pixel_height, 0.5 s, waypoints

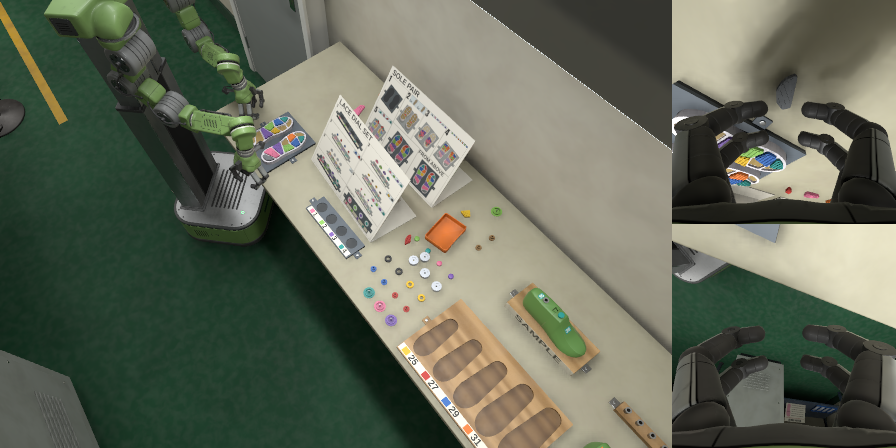R -432 1526 1013, -11 98 -17, 84 0 -55, 36, tips 18 -26 131, 18 26 131, -18 26 130, -18 -26 131. L -445 1559 1367, 19 98 -5, 25 0 97, 32, tips 18 24 131, 18 -24 131, -18 -24 131, -18 24 131. Base. Camera 1593, -7 88 48, 100 8 0

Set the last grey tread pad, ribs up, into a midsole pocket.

R249181067500500500501t500499500i500500500m500500500r500500500 L254113022500524500489t500494500i500505500m500505500r500494500
